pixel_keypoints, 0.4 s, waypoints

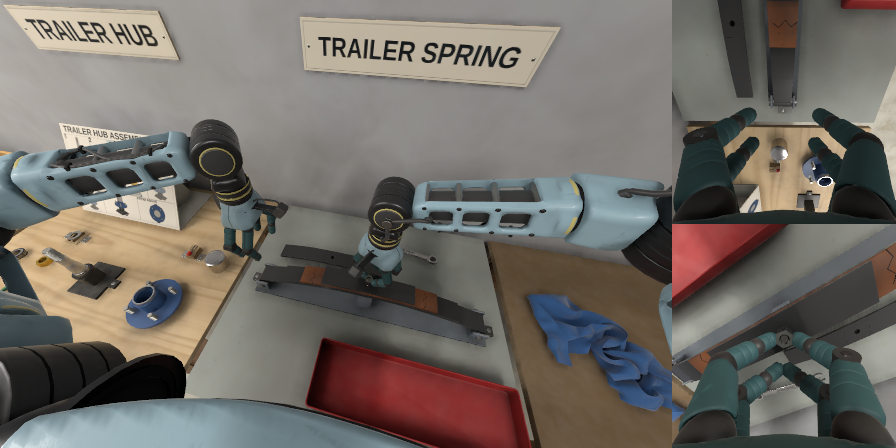R 90 114 520, 0 65 76, -74 -51 44, 12, tips 19 -14 130, 19 14 130, -19 5 127, -19 -7 128. L -175 35 496, 0 65 76, -23 74 -63, 57, tips 19 37 131, 19 -36 131, -19 -36 131, -19 37 131. Base. Camera 611, 0 -65 -76

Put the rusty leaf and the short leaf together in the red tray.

R544524496540574503533566490t500509497i500485494m500494497r500507497 L403463500411546495429502504t500500500i500500500m500500500r500500500
